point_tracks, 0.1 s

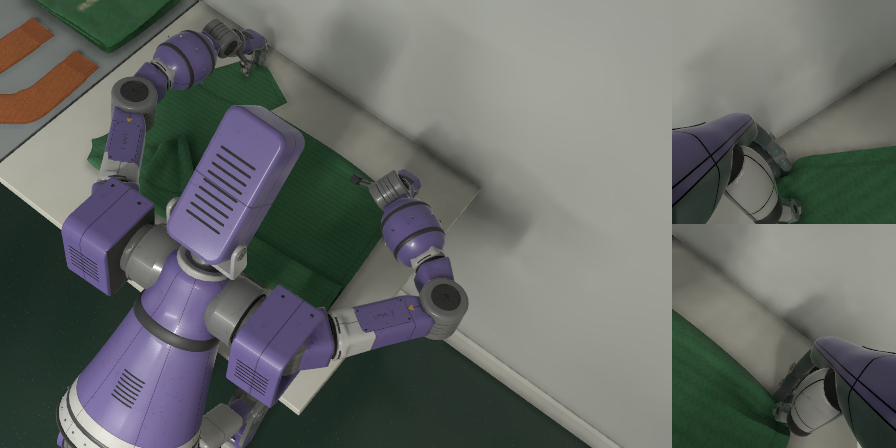R 136 -54 2002, -11 49 86, 55 -69 47, 0, tips 17 44 122, 22 58 126, 4 58 125, -12 52 122. L -210 -401 2163, -8 46 88, -55 72 -42, 33, tips 14 -23 124, 21 -71 126, 4 -71 125, -12 -72 122. Base. Camera 2507, 11 -49 -86
0: (402.2, 172.3, 1.899)
1: (390.9, 202.9, 1.998)
2: (395.3, 197.1, 2.007)
3: (0.017, 0.044, 0.122)
4: (0.022, 0.058, 0.126)
5: (0.004, 0.058, 0.125)
6: (-0.012, 0.052, 0.122)
10: (251.8, 33.8, 2.057)
11: (245.8, 71.6, 2.151)
12: (258.3, 58.2, 2.174)
13: (0.014, -0.023, 0.124)
14: (0.021, -0.071, 0.126)
15: (0.004, -0.071, 0.125)
16: (-0.012, -0.072, 0.122)
base: (0.000, 0.000, 0.000)

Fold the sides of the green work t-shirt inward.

0: (402.3, 172.2, 1.899)
1: (390.9, 202.9, 1.998)
2: (395.4, 197.1, 2.007)
3: (0.019, 0.067, 0.110)
4: (0.020, 0.040, 0.118)
5: (0.004, 0.049, 0.121)
6: (-0.012, 0.053, 0.122)
10: (251.7, 34.7, 2.059)
11: (246.3, 71.9, 2.155)
12: (257.7, 59.7, 2.175)
13: (0.015, -0.027, 0.124)
14: (0.021, -0.068, 0.125)
15: (0.004, -0.070, 0.125)
16: (-0.012, -0.066, 0.122)
